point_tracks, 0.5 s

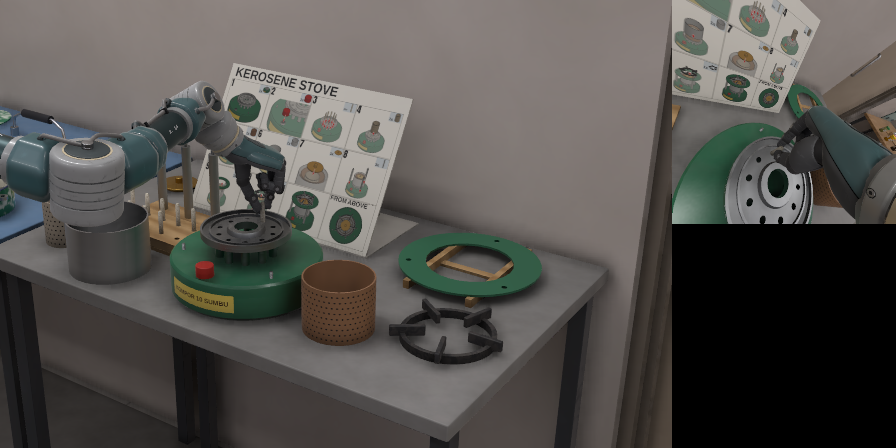R -125 -36 1812, 5 89 44, 90 -23 37, 0, tips 15 36 124, 16 55 126, 6 44 66, -10 41 59, -21 40 54. Base. Camera 840, 1 -91 -40
0: (256.1, 136.0, 1.759)
1: (256.4, 202.9, 1.808)
2: (267.2, 200.3, 1.816)
3: (0.015, 0.036, 0.124)
4: (0.016, 0.055, 0.126)
5: (0.006, 0.044, 0.066)
6: (-0.010, 0.041, 0.059)
7: (-0.021, 0.040, 0.054)
base: (0.000, 0.000, 0.000)

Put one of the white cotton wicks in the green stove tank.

0: (256.0, 142.2, 1.762)
1: (256.2, 208.6, 1.813)
2: (267.1, 206.0, 1.820)
3: (0.016, 0.043, 0.122)
4: (0.017, 0.048, 0.124)
5: (0.006, 0.044, 0.067)
7: (-0.021, 0.040, 0.053)
